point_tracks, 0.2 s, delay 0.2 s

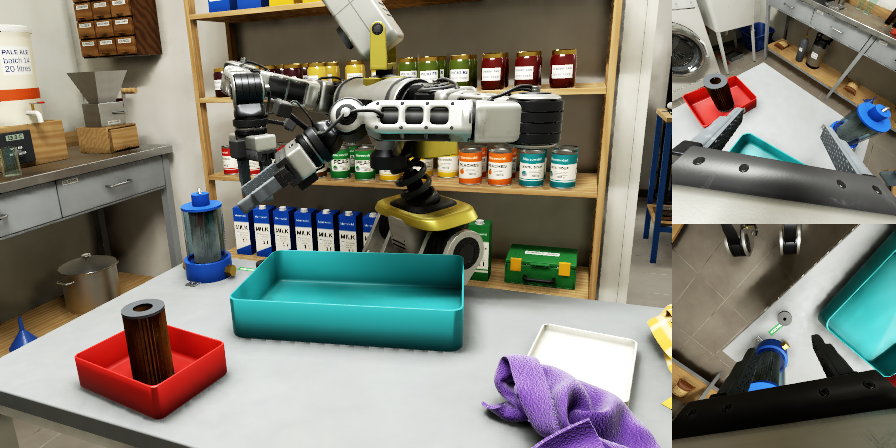R -164 -66 1133, 5 96 28, 62 19 -76, 75. L -145 -46 905, -81 59 7, -11 -27 95, 109. Base. Camera 421, -5 -96 -28
0: (250.5, 133.3, 1.099)
1: (244.6, 188.1, 1.169)
2: (267.9, 194.9, 1.097)
10: (305.3, 151.8, 0.896)
11: (248.8, 186.9, 0.966)
12: (245.8, 204.4, 0.843)
base: (0.000, 0.000, 0.000)

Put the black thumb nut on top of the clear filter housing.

0: (256.0, 177.9, 1.125)
1: (250.2, 228.9, 1.195)
2: (273.3, 238.0, 1.123)
10: (305.3, 152.0, 0.896)
11: (248.8, 186.9, 0.966)
12: (245.7, 204.5, 0.843)
